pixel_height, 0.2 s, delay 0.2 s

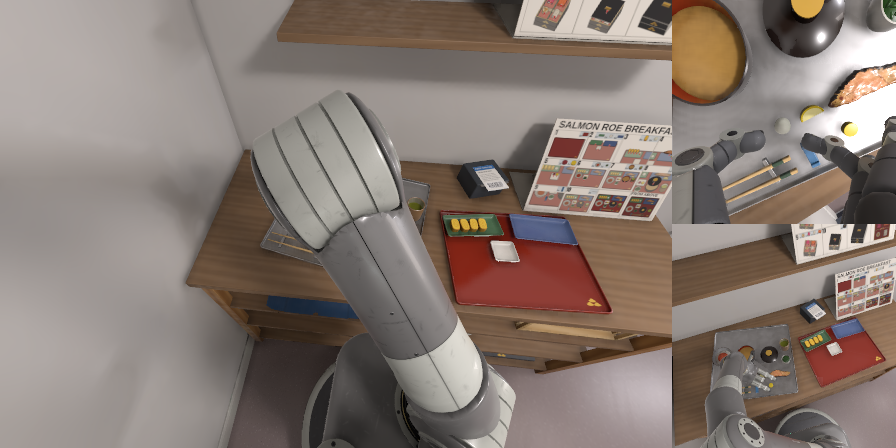R 23 714 473, 9 99 8, 65 0 -76, 43, tips 0 -35 158, 30 125 156, 0 32 160, -30 118 163. Base. Camera 766, 0 82 57, 100 0 0

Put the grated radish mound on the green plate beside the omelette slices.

R342234030500500500499t500500499i500500500m500500500r500506494 B500500500
